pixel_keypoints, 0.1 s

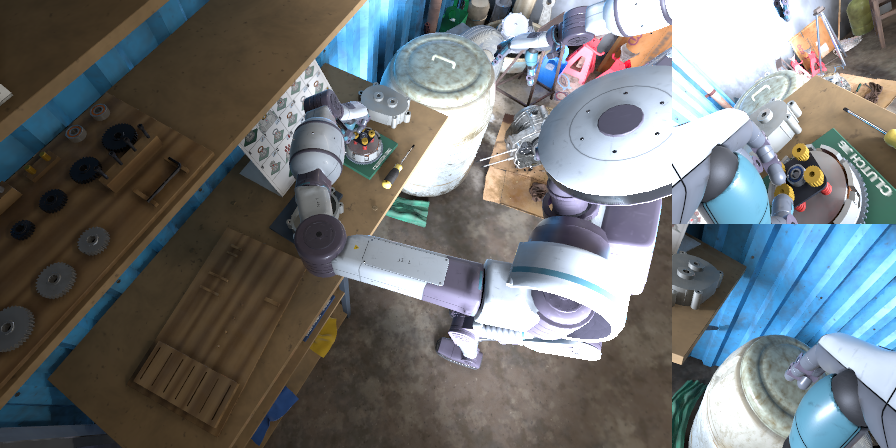R 613 -531 1368, 6 43 90, -68 -64 35, 119, tips 21 -14 152, 30 130 154, 6 130 155. L 64 -306 1350, 5 42 90, -65 70 -29, 4, tips 25 -41 132, 27 -75 135, 9 -56 80. Base. Camera 1185, -5 -43 -90

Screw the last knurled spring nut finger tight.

R688226500t500500500 L517329502516367504520364500t500493497i501508496m500500500
